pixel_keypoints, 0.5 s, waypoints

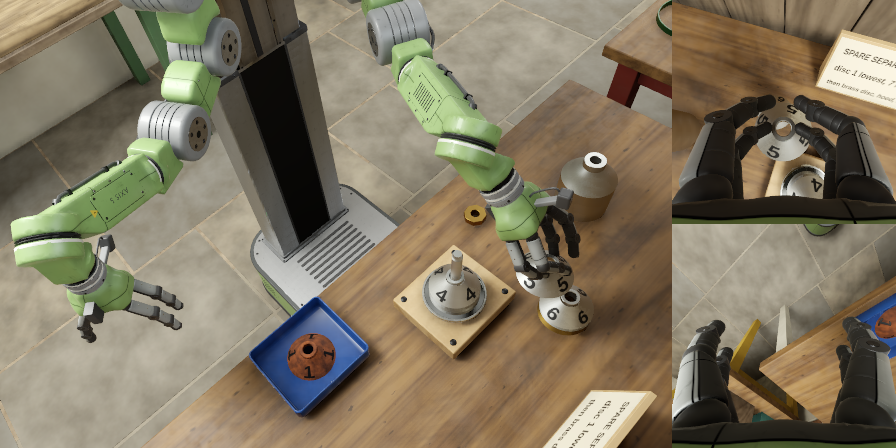R -343 163 910, 14 56 81, 99 -16 -6, 126, tips 18 -74 147, 18 74 147, -18 74 147, -18 -74 147. L 346 56 838, 65 67 36, -53 73 -43, 19, tips 19 18 145, 18 -17 145, -18 -21 146, -18 21 146. Base. Camera 943, -14 -57 -81

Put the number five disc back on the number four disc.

R263593500i500500500m500500500r500500500 L612438460655530467662504466t500501500m500505498r500495498 B500500500
